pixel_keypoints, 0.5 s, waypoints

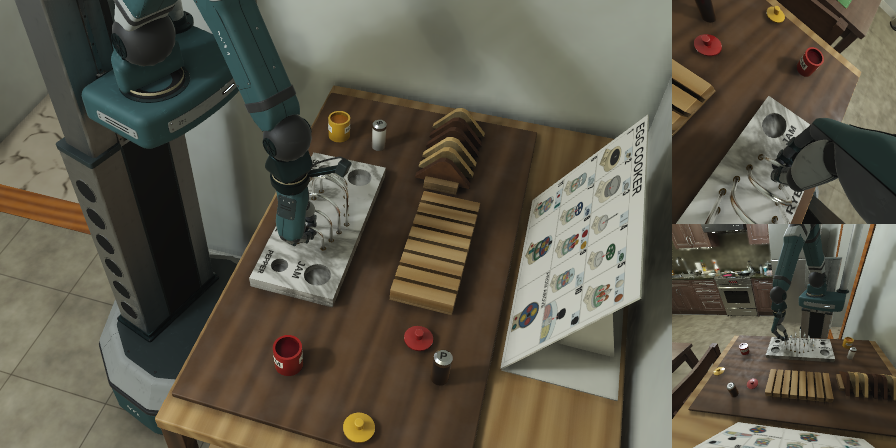R -47 5 1320, 28 15 95, -37 93 -4, 0, tips 15 42 124, 21 54 125, 4 52 125. Base. Camera 1066, 0 -68 -73

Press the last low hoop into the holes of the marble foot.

R452483507477490506472509506t500502500i500499499m500500501
